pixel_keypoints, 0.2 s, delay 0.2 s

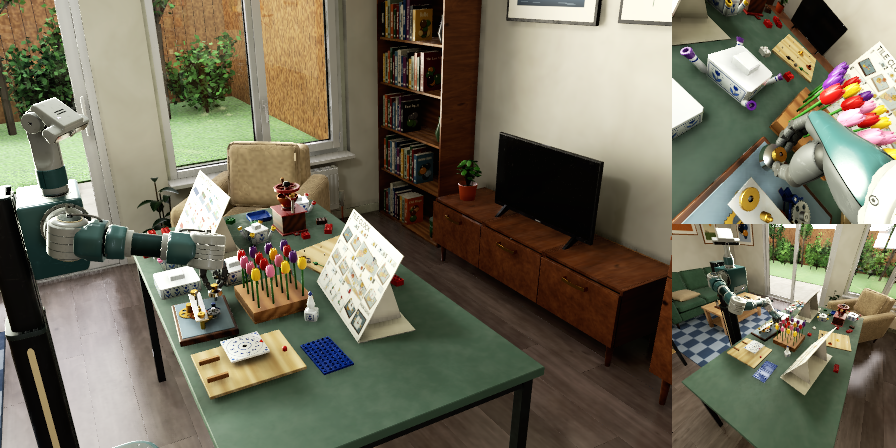R -409 204 2013, 2 92 38, 78 -25 57, 20, tips 13 27 124, 23 63 124, 6 62 125, -10 40 60, -22 40 54. Base. Camera 1787, -4 -92 -38

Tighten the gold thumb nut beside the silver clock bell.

R375541499377592498380585501t502504500i500502501m501500500r500500507l500499506 B500500500
